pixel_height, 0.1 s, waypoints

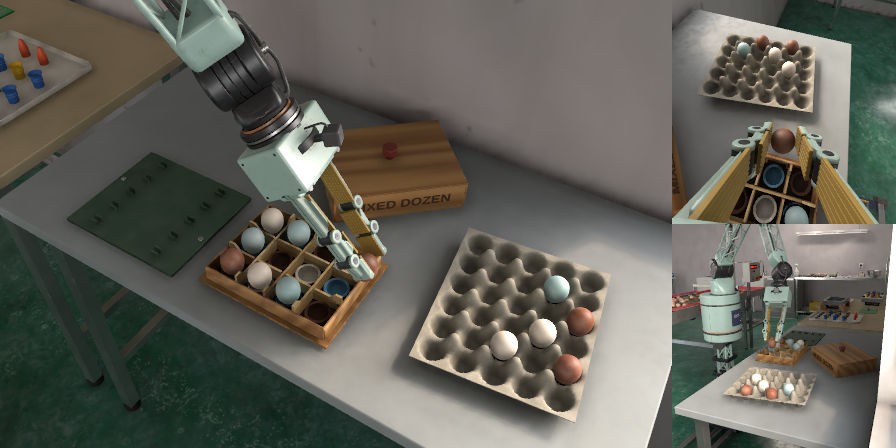R 47 747 651, 53 82 -23, -41 1 -91, 39. Base. Camera 876, 0 72 69, 100 -1 0

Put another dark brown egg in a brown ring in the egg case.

R313231127500502502496 B500500500
